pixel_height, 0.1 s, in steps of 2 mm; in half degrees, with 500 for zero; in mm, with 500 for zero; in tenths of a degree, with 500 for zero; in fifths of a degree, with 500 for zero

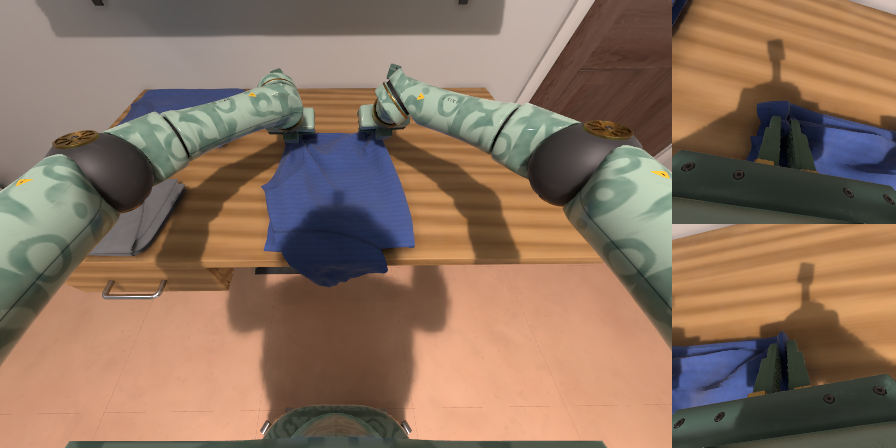R 102 385 590, -7 75 66, 99 0 11, 10. L -105 391 583, -1 75 66, 100 0 1, 10. Base. Head 0 54. Camera 1192, 0 81 58, 100 0 0

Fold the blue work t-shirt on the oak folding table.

R372132399500500500496 L297135396500500500495 B500500500 E500499
